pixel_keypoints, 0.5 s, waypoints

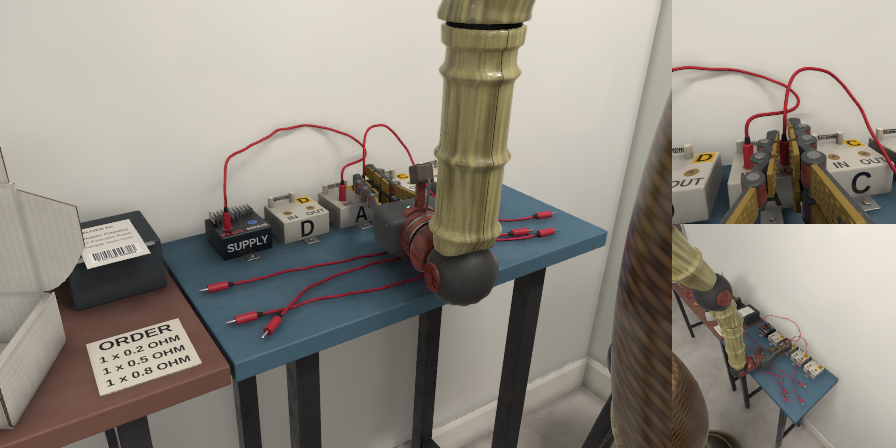R 48 -64 941, -36 -43 83, 93 -18 31, 9. Camera 1179, -1 -90 -44

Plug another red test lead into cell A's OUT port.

R566487495518441493543435498
